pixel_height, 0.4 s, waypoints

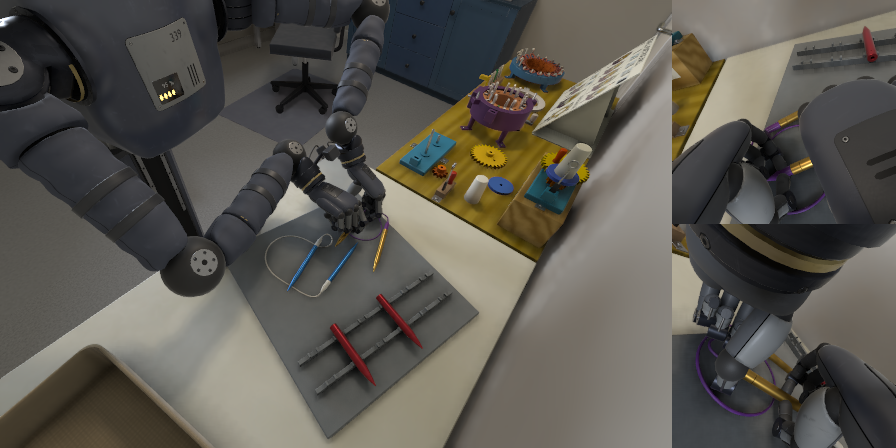R 74 585 465, 25 90 -35, 83 -38 -40, 0, tips 16 36 105, 19 56 108, 6 45 62, -10 43 56, -22 42 51. L 103 600 528, -16 94 -29, -92 -3 39, 0, tips 17 -38 105, 19 -55 106, 7 -45 63, -10 -43 56, -22 -42 51. Base. Camera 603, 6 76 64, 100 -7 0

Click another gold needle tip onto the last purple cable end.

R349233020500500500507t500494501i499506500m500500501r500500501l501499501 L359218003500500500500t503480487i504519486m500501500r500500500l500500500 B500500500
